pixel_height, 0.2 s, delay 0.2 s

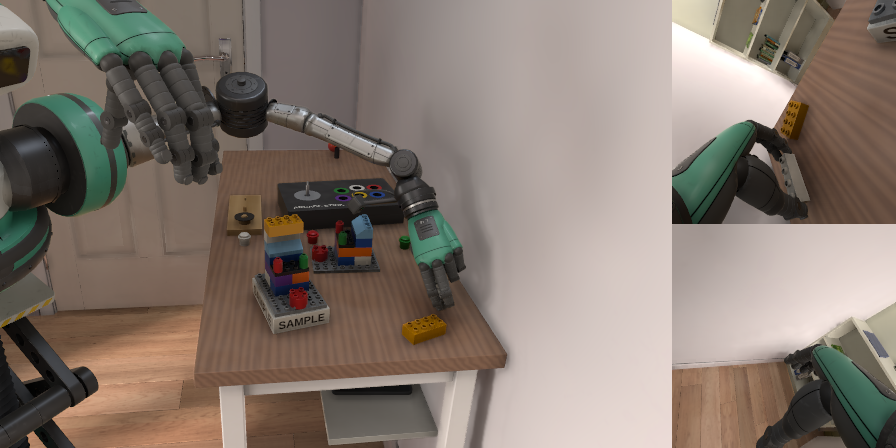R -148 152 462, 0 100 0, 85 0 -53, 96, tips 15 -12 123, 21 106 124, 4 106 125, -13 107 122, -28 104 102. L 195 504 810, 38 93 1, -2 0 100, 59, tips 14 1 125, 24 -72 126, 6 -73 124, -10 -43 56, -22 -42 51. Base. Camera 537, 2 43 90, 100 -4 0

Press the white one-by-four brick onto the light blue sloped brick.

R155148385 L430269064500499500485t501483502i498515497m500503499r500500500l500500500 B500500500
